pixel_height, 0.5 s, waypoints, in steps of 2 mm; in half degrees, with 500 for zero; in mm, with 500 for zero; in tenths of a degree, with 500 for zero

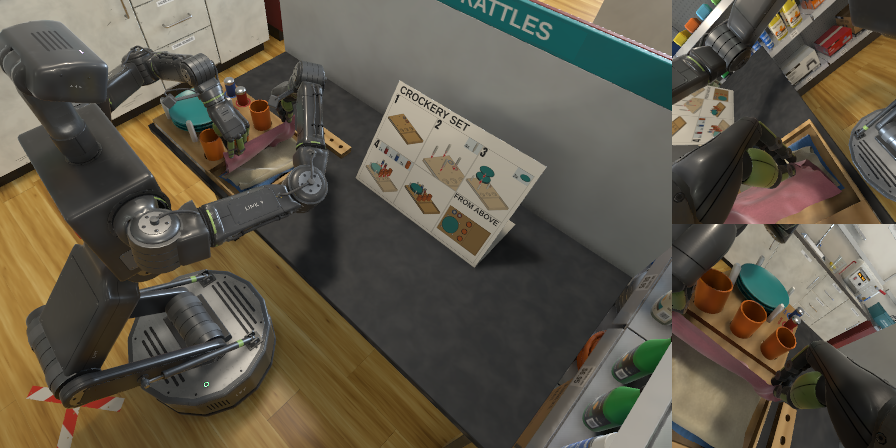R -143 835 956, 4 100 6, -69 -2 72, 0, tips 15 40 125, 25 51 126, 7 53 126, -10 43 56, -22 42 51. L -282 835 818, -2 100 1, -69 -3 72, 0, tips 14 -36 126, 24 -49 125, 5 -49 126, -10 -43 56, -22 -42 51. Base. Camera 1753, 0 82 57, 100 0 0

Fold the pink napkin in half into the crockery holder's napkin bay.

R292124451508500508500t501516494i497491497m499493496r500500500l500500500 L238159451509499508501t502481494i498508496m500509495r500500500l500500500 B500500500
